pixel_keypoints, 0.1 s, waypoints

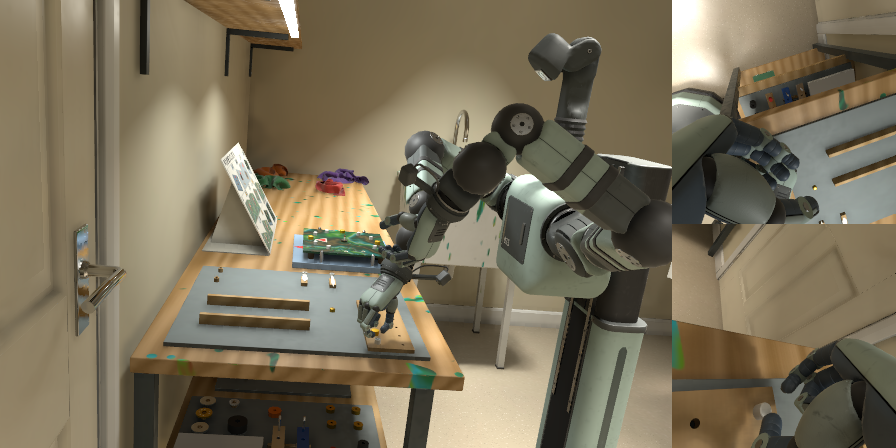R 78 215 1100, -10 97 24, -69 11 -72, 12, tips 14 22 90, 15 57 91, 6 37 62, -8 34 55. L 79 22 904, -62 -1 78, -6 -100 -6, 25, tips 12 -21 105, 18 -58 106, 4 -58 106, -10 -58 102. Base. Camera 500, 9 -97 -24

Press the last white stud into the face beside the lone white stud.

R547577500546661502533669498t500500500i500500500m500500500r500500500 L607522500548496499550542500t500500500i500500500m500500500r499500500 B500499500
